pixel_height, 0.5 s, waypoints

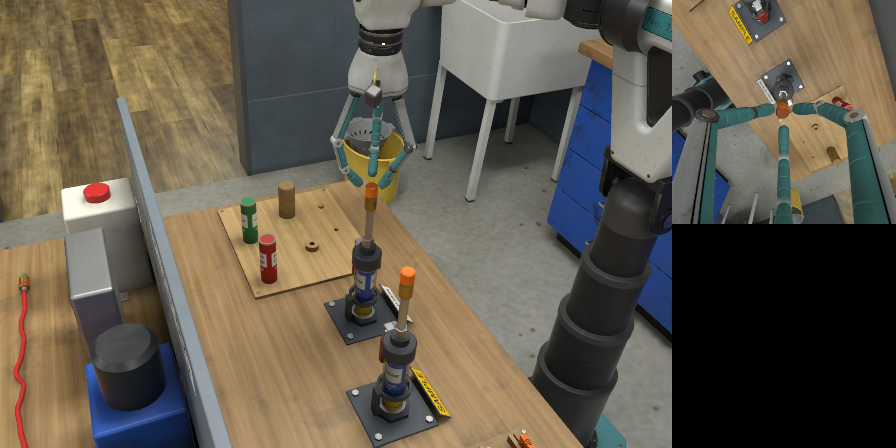R 67 510 808, 0 100 -1, -79 0 61, 27, tips 0 -21 200, 17 10 200, -17 10 199. Base. Camera 804, 1 60 80, 100 -2 0

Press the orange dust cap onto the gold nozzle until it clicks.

R371180286500500500503t500500500i501501500m498501500 B500500500
